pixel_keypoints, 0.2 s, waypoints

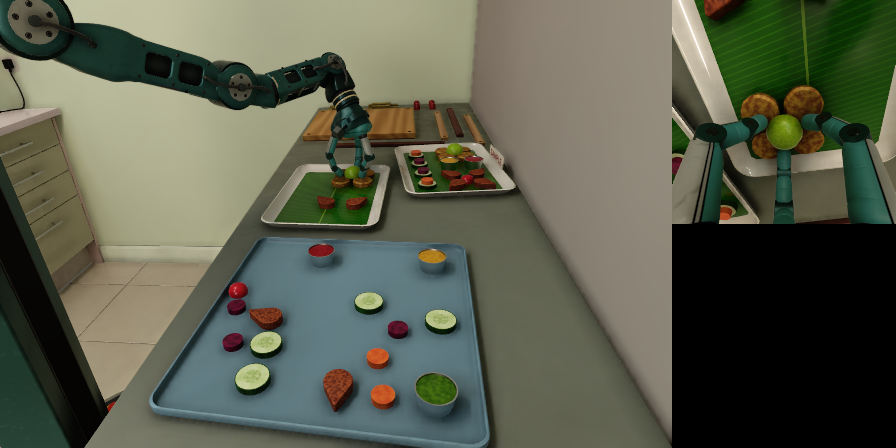R 43 -137 1115, 6 89 46, -65 -31 69, 47, tips 0 -31 153, 28 16 153, -27 16 153. Base. Camera 427, -6 -89 -46

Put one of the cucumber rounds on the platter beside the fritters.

R514346500526422497506412502t500499500i500500500m499500500 B500500500
